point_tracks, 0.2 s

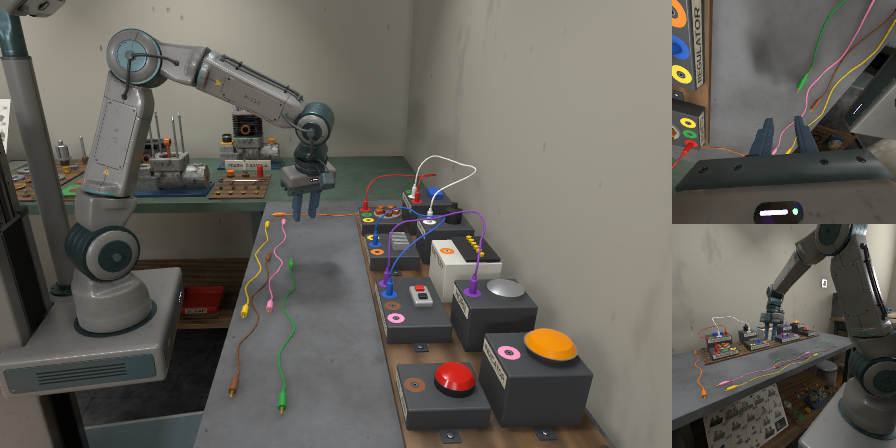R -72 -24 1065, -14 79 60, -87 20 -46, 28. Camera 495, 0 -93 -37
0: (308.9, 167.3, 0.993)
1: (312.8, 210.6, 1.076)
2: (293.7, 214.6, 1.054)

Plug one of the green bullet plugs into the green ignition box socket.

0: (300.7, 190.4, 0.939)
1: (306.0, 227.0, 1.036)
2: (284.7, 230.1, 1.021)
